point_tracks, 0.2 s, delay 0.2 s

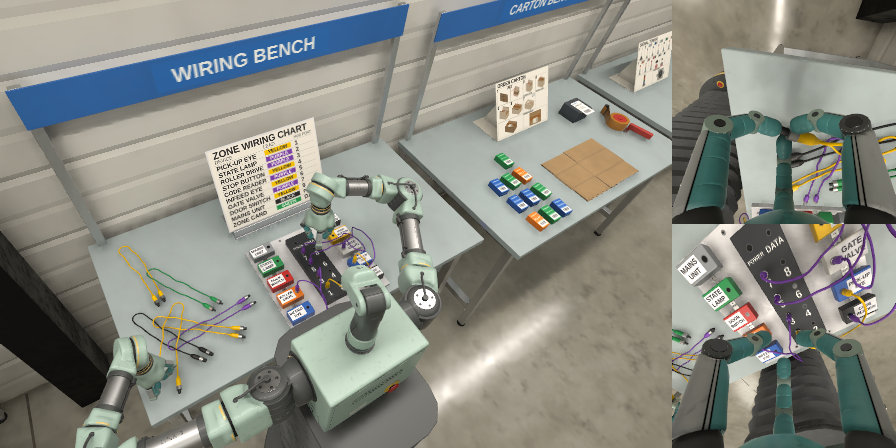R -59 48 1377, -9 63 77, 89 40 -23, 33, tips 0 -25 146, 21 12 146, -21 12 146. L -511 456 1224, -4 59 80, -94 -29 17, 12, tips 0 16 132, 10 -6 130, -13 -7 131. Base. Camera 1332, 9 -63 -77
0: (319.2, 213.7, 1.285)
1: (309.8, 234.3, 1.383)
2: (324.2, 241.0, 1.371)
3: (0.000, -0.025, 0.146)
4: (0.021, 0.012, 0.146)
5: (-0.021, 0.012, 0.146)
10: (144.7, 367.3, 1.127)
11: (153.3, 378.6, 1.227)
12: (163.1, 382.6, 1.221)
13: (0.000, 0.016, 0.132)
14: (0.010, -0.006, 0.130)
15: (-0.013, -0.007, 0.131)
base: (0.000, 0.000, 0.000)

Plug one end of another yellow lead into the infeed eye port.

0: (319.3, 213.7, 1.285)
1: (310.0, 234.3, 1.383)
2: (324.4, 241.0, 1.371)
4: (0.022, 0.012, 0.146)
5: (-0.022, 0.012, 0.146)
10: (133.7, 345.2, 1.082)
11: (159.1, 348.4, 1.193)
12: (164.7, 350.5, 1.187)
13: (0.000, 0.006, 0.126)
14: (0.003, -0.002, 0.125)
15: (-0.002, 0.003, 0.121)
